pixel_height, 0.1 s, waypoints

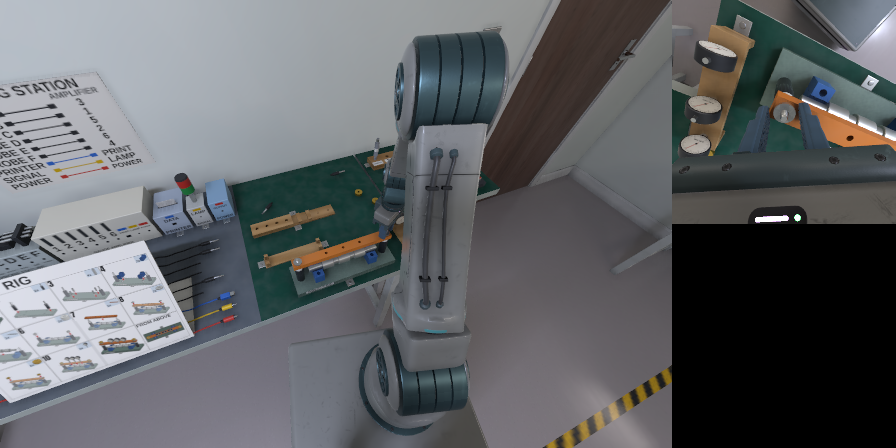R 152 644 486, 0 100 0, -62 0 -78, 31. Base. Head -9 52. Camera 772, 0 78 62, 100 0 0

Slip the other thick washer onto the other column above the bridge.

R386225147500500500499 B500500500 E501500
